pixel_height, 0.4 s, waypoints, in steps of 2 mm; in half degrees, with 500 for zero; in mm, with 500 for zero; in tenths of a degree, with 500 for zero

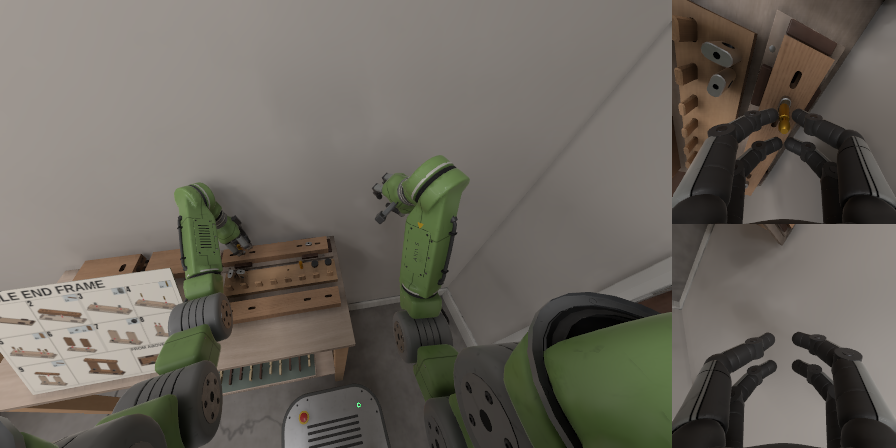R 146 411 460, -6 71 70, -72 -52 46, 18, tips 18 -17 146, 18 17 146, -18 17 147, -18 -17 147. L -325 647 464, 18 98 11, -51 0 86, 14, tips 19 16 145, 18 -14 146, -18 -9 144, -18 9 144. Base. Camera 1586, 0 75 66, 100 0 0

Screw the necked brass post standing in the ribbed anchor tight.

R388195588500500500501t500501501i500500501m500500500r500500500 L240243470500395499505t500502501i500497500m500492502r500509502
